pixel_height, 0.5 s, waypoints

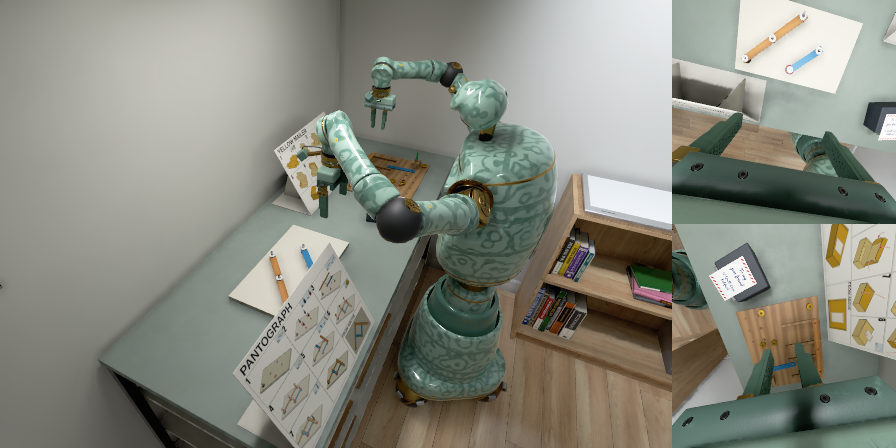R 172 621 1397, -1 100 0, -92 0 40, 30. L -1 592 832, 0 100 0, 43 0 90, 110. Base. Camera 937, 0 63 78, 100 -1 0

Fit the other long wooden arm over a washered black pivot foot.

R364150153500502500500 L333201345500500500500 B500500500
